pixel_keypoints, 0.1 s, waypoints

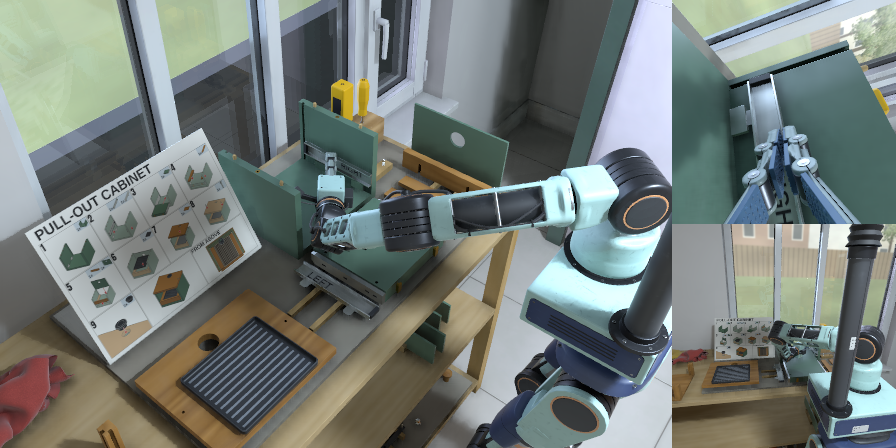R -13 -154 1668, 0 -64 77, 5 -77 -64, 2. Base. Camera 1119, 0 -73 -68

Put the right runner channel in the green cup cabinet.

R494448500494410500494403503 B500500500
